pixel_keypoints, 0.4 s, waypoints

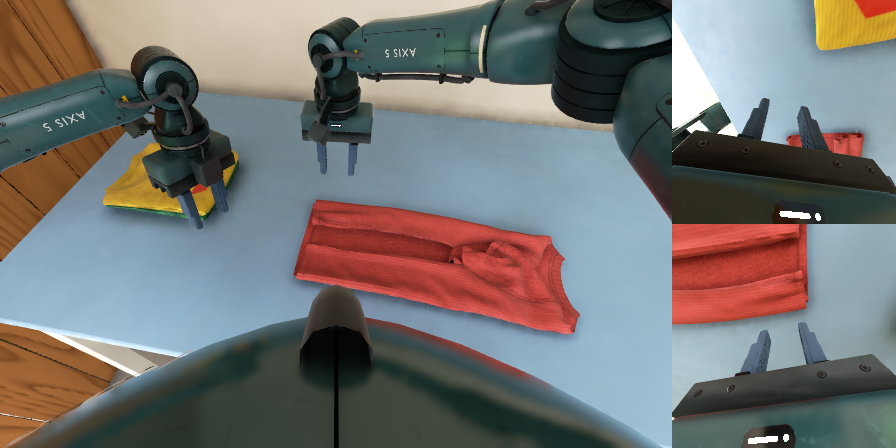R 3 -106 588, 0 61 79, -100 -6 5, 40. L -208 -19 518, -2 73 68, 58 -54 61, 41. Base. Head 0 52. Camera 1286, 0 -62 -79

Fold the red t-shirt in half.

R492346531508430524477426526 L395424498427498499392517530 B500500500 E501500
